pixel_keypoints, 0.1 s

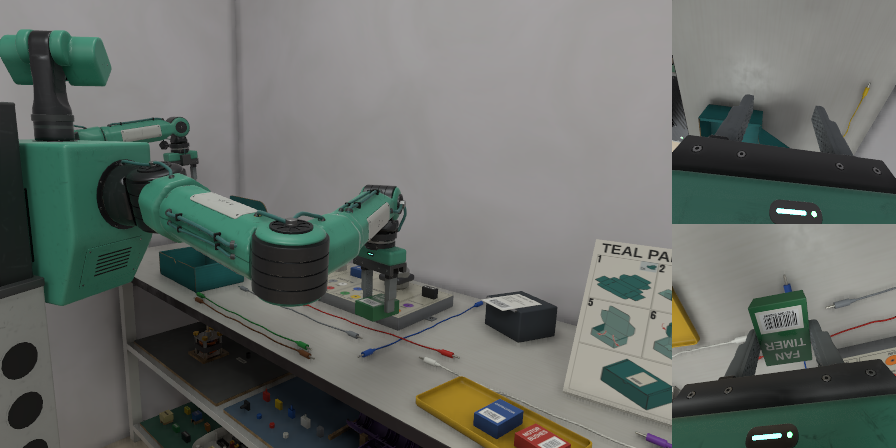R 88 162 1016, 0 98 20, -62 -16 77, 55. L -550 -140 1770, 4 97 26, 72 -21 66, 68. Base. Camera 1254, 1 -98 -19

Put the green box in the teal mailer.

R526523541537609544515597537 L344392500 B500500500
